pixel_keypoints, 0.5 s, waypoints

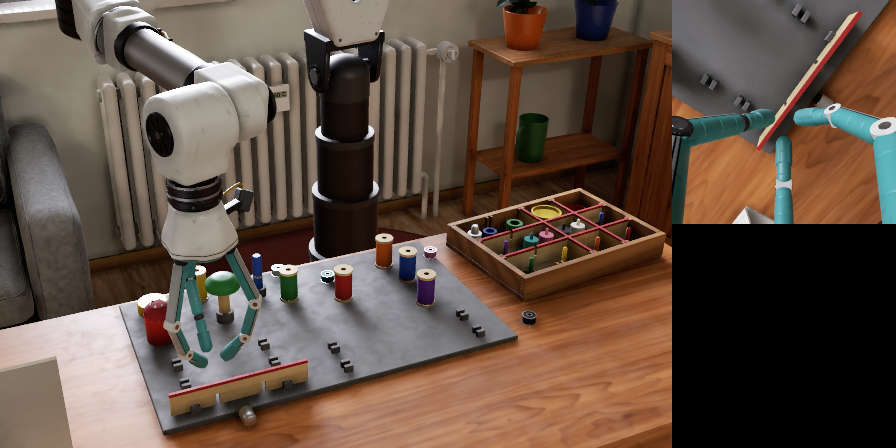R -151 154 1020, 1 88 47, 47 41 -78, 20, tips 0 -16 199, 14 9 199, -14 8 199. Base. Camera 1534, -1 -89 -46

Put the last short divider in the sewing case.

R346589495352703494359728496t500500500i500500500m500500500 B500500500
